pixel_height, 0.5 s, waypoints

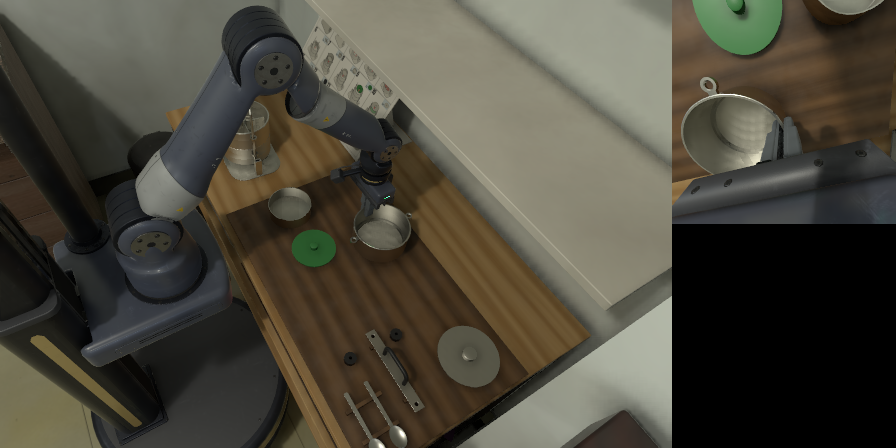R 133 848 675, 0 100 1, -51 0 86, 4. Base. Camera 907, 5 80 59, 100 -7 0

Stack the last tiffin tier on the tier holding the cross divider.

R313151170500440500496 B500500500
